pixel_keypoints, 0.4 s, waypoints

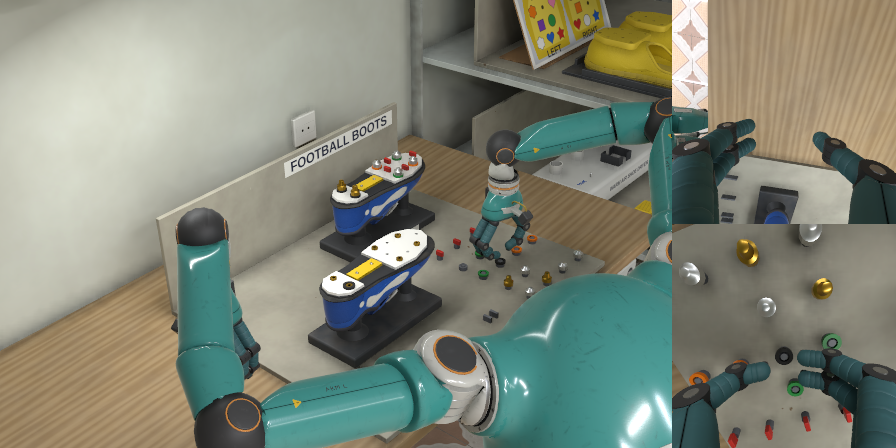R 334 59 1923, 5 86 50, -85 31 -44, 26, tips 0 -22 130, 12 21 131, -12 21 131. L -172 214 1441, 6 86 51, -81 -25 52, 62, tips 0 40 145, 12 -39 146, -12 -39 147. Base. Camera 1076, -5 -86 -50

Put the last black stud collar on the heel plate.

R664478506671548506652561505t500500499i500499500m500499500 L377612500366694501408722499t500500500i500500500m500500500 B500500500
